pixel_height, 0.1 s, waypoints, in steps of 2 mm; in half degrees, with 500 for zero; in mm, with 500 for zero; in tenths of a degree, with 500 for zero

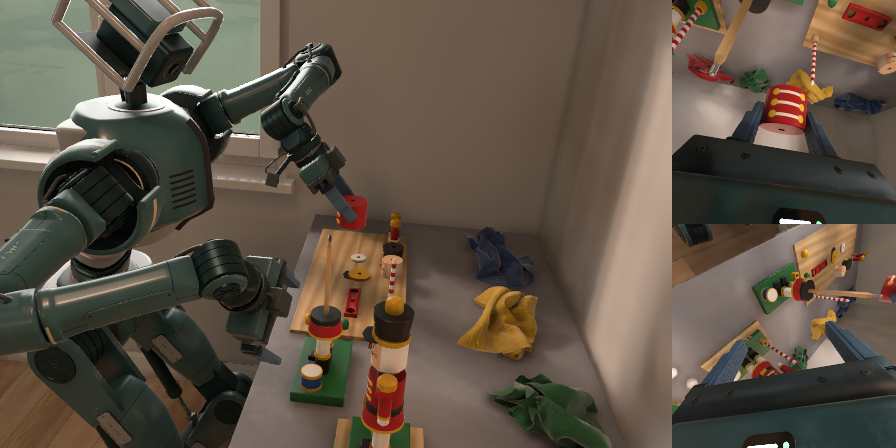R -55 522 789, 33 73 60, 18 -67 72, 110. L 51 447 1060, 64 77 -7, 11 0 99, 55. Base. Camera 1501, 2 41 91, 100 -5 0

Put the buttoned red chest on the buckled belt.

R281319489499500500500 L335203543500497500491 B501500500
